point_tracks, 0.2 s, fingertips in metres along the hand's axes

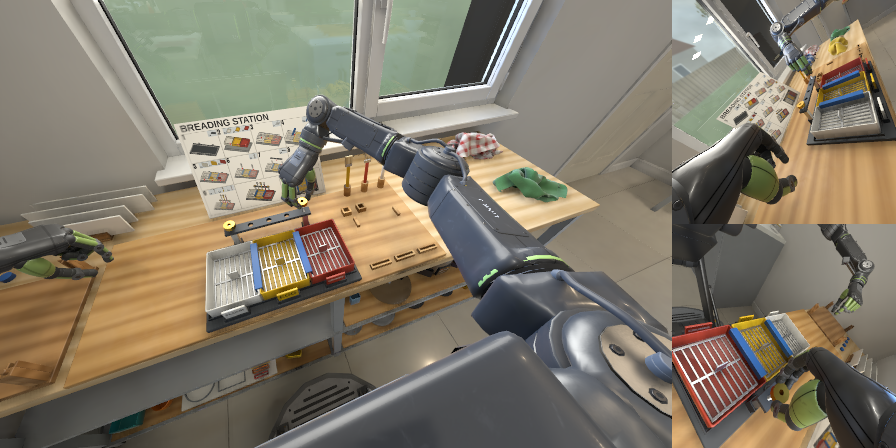R -93 -66 615, -1 66 75, -71 53 -47, 22, tips 15 28 124, 23 65 125, 6 65 125, -10 42 56, -22 42 51. L -475 81 446, 13 49 86, -55 76 -34, 9, tips 15 -30 125, 16 -64 125, 6 -43 74, -10 -40 66, -21 -39 60. Base. Camera 1369, 0 -66 -75
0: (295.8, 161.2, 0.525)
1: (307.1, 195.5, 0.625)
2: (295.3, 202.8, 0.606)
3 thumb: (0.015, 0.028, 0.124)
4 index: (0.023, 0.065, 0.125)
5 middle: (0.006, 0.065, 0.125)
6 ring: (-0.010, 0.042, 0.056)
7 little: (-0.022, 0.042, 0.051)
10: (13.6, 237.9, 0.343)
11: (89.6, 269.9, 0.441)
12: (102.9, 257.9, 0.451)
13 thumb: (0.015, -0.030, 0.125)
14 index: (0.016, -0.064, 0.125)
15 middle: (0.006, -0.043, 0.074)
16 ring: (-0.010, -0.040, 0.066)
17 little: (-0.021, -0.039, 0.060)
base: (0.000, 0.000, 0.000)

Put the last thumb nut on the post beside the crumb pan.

0: (296.3, 162.1, 0.528)
1: (305.5, 197.3, 0.625)
2: (297.8, 202.1, 0.612)
3 thumb: (0.016, 0.044, 0.119)
4 index: (0.023, 0.056, 0.123)
5 middle: (0.006, 0.057, 0.122)
6 ring: (-0.010, 0.042, 0.057)
7 little: (-0.021, 0.041, 0.052)
10: (13.5, 237.9, 0.342)
11: (89.6, 269.8, 0.441)
12: (102.8, 257.9, 0.451)
15 middle: (0.006, -0.044, 0.074)
